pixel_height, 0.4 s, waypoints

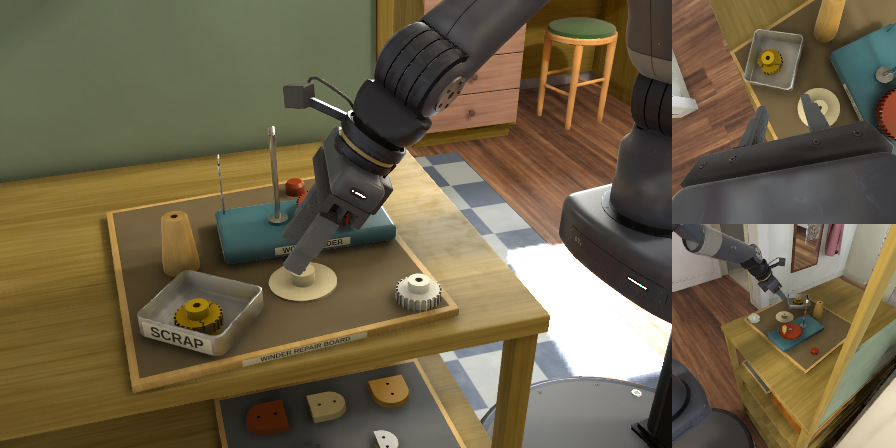R -51 403 656, -56 82 -4, -9 -1 100, 49. Base. Camera 499, -1 50 87, 100 2 0

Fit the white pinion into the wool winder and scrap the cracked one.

R410231099500492500500 B500500500
